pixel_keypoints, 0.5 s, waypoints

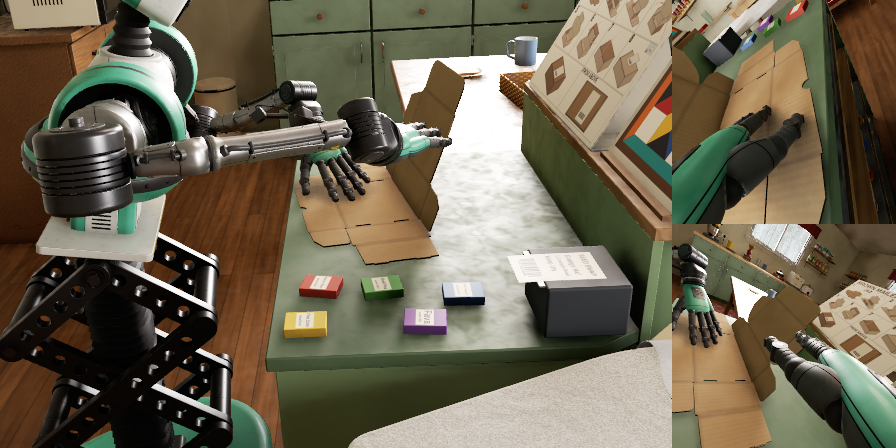R 81 -64 1133, 8 66 75, 43 -70 57, 47, tips 69 88 87, 34 144 96, 6 157 98, -23 148 94, -49 123 83. L -27 -59 1545, 9 92 37, -46 -29 84, 50, tips 69 -87 87, 34 -145 94, 6 -158 97, -23 -148 93, -49 -124 82. Base. Camera 567, -5 -91 -42

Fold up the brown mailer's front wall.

R551346501545459501562415501t500500500i500502496m500501499r500500500l500501499 L488388488485463489497477499t498499502i500499498m502527525r500499500l500500500 B500500500
